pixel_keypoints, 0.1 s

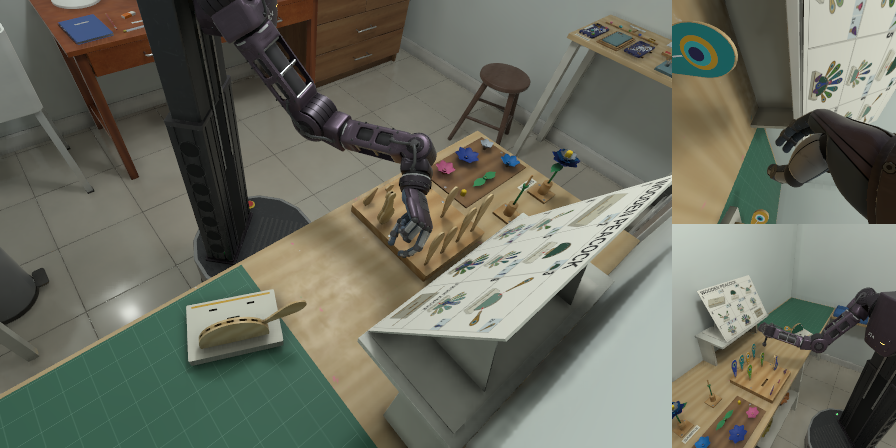R 128 46 799, -59 78 21, 52 57 -63, 24, tips 13 21 104, 20 58 105, 5 58 105, -8 33 55, -18 32 50. Base. Camera 791, 8 -62 -78

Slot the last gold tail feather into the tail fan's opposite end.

R617444520573505525591526522t500500500i500501500m500500500r500500500l501500500 B500500500
